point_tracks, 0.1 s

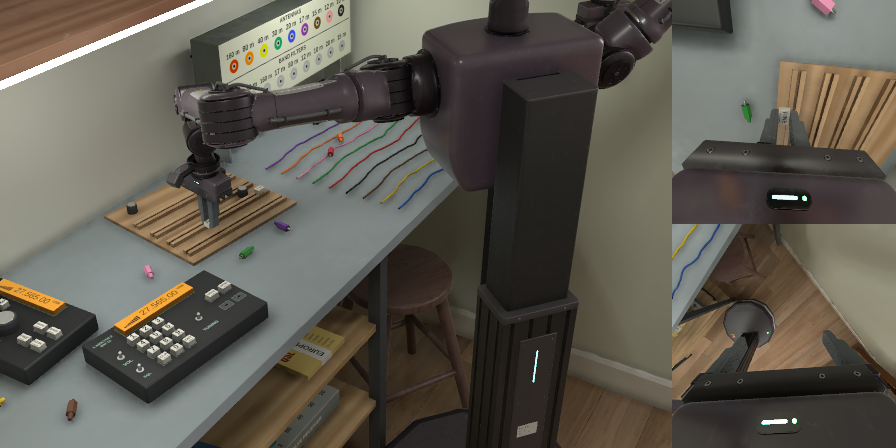R 603 -393 1930, 3 85 53, 95 -19 25, 110. L -274 -10 1824, 0 82 57, -77 -36 53, 15. Base. Camera 1038, -3 -85 -53
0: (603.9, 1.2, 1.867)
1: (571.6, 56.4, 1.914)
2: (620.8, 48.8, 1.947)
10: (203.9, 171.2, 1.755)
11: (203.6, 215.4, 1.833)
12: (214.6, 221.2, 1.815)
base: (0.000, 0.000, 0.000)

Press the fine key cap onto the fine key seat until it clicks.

0: (604.4, 1.2, 1.866)
1: (572.0, 56.4, 1.913)
2: (621.2, 48.9, 1.946)
10: (206.4, 178.6, 1.703)
11: (208.3, 224.0, 1.780)
12: (214.8, 227.6, 1.769)
